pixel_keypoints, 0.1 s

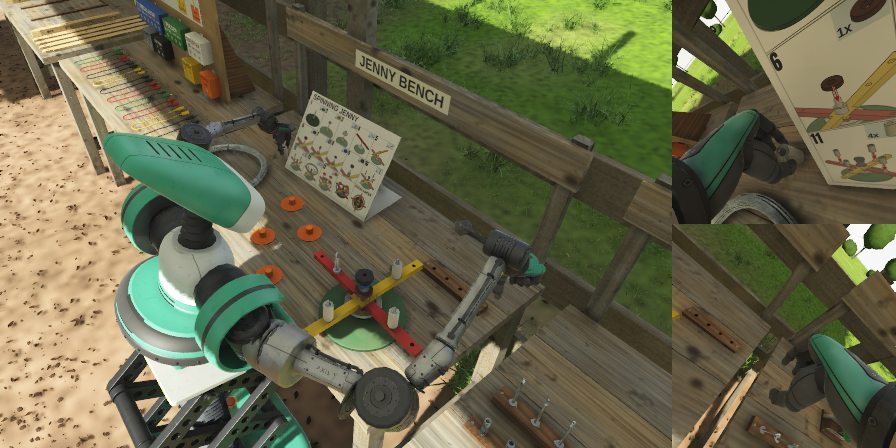R 365 134 1043, 0 74 67, 73 -46 51, 27, tips 15 18 125, 15 75 125, 6 44 74, -10 40 66, -22 39 60. L -197 -288 1863, -1 72 69, -39 63 -67, 12, tips 15 -26 125, 15 -63 126, 6 -43 74, -10 -40 66, -21 -40 59. Base. Camera 1081, 0 -74 -67

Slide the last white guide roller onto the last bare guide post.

R682532500661601498675582501t500500500i500500500m500500499r500500500l500500499 L446346500447389502449384498t501488497i502513496m500500497r500500497l500500497 B500500500
